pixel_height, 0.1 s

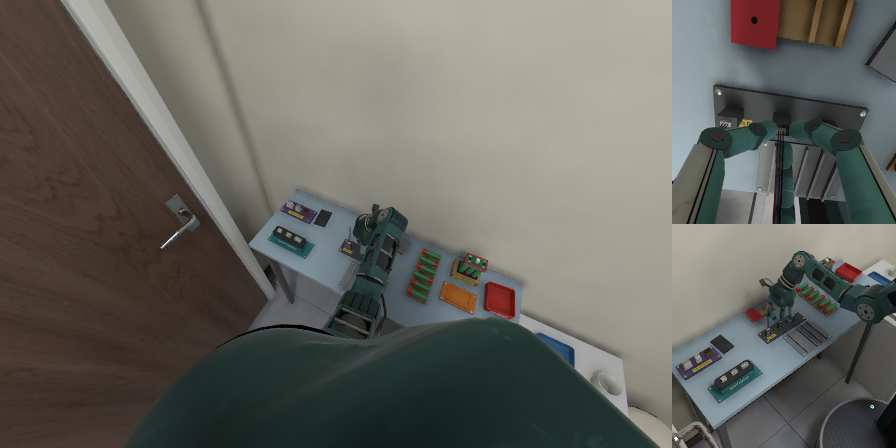R 104 766 434, 0 100 0, 65 0 -76, 16, tips 0 -18 152, 13 8 152, -14 8 152. Base. Head -35 55. Camera 824, 0 82 57, 100 0 0

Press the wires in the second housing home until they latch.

R364246058500500500501t500500500i500500500m500500500 B500500500
